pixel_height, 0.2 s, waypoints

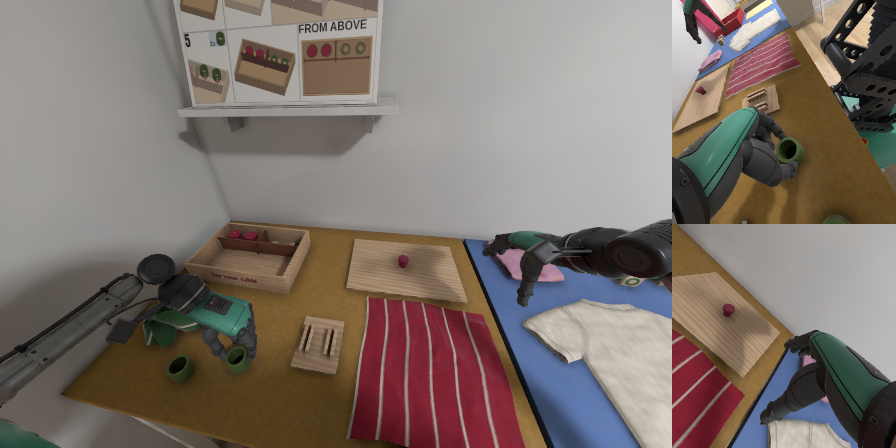R 331 364 314, -2 99 11, -2 -11 99, 96, tips 15 -12 123, 21 106 124, 4 106 125, -13 107 122, -28 104 102. L -216 463 211, -1 98 -19, -100 -1 2, 21, tips 15 -22 124, 15 -71 125, 7 -44 72, -10 -40 64, -21 -39 58. Base. Head 14 26. Camera 493, -2 58 81, 100 4 0

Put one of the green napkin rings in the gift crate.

R504272129500500499500t500500500i500500500r500500500l500500500 L229338081500500500485t500489498i501511498m500500495r500500497l501499496 B500500500
